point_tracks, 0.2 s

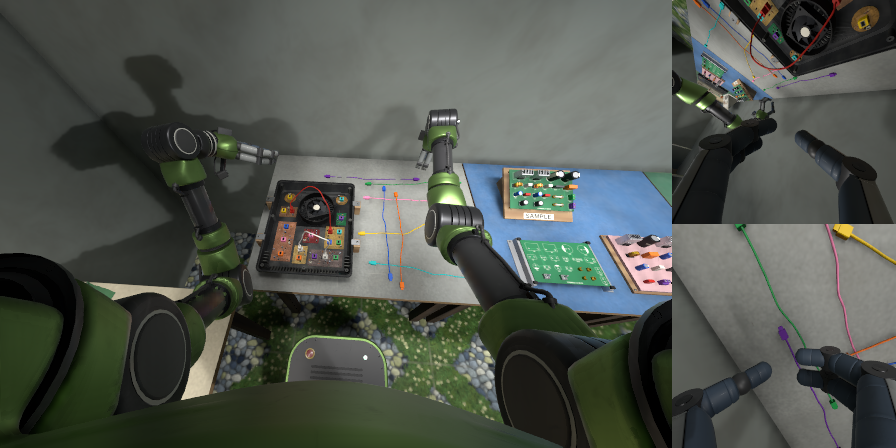R 335 -238 916, 0 52 85, -37 79 -48, 23, tips 0 -20 129, 12 19 131, -12 19 131. L -188 -194 654, 80 0 60, -53 -48 70, 27, tips 0 21 145, 12 -16 146, -12 -31 147. Base. Camera 756, 0 -52 -85
0: (431.9, 136.3, 0.814)
1: (422.0, 158.4, 0.927)
2: (419.8, 165.6, 0.906)
3: (0.000, -0.020, 0.129)
4: (0.012, 0.019, 0.131)
5: (-0.012, 0.019, 0.131)
10: (220.7, 144.6, 0.582)
11: (265.0, 151.1, 0.671)
12: (270.5, 155.6, 0.638)
13: (0.000, 0.021, 0.145)
14: (0.012, -0.016, 0.146)
15: (-0.012, -0.031, 0.147)
base: (0.000, 0.000, 0.000)

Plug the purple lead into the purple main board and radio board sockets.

0: (429.3, 142.7, 0.836)
1: (419.9, 163.5, 0.949)
2: (417.7, 170.7, 0.929)
3: (0.000, -0.020, 0.130)
4: (0.012, 0.020, 0.131)
5: (-0.012, 0.020, 0.131)
10: (224.9, 152.9, 0.605)
11: (267.3, 158.1, 0.694)
12: (272.7, 162.8, 0.661)
15: (-0.012, -0.030, 0.147)
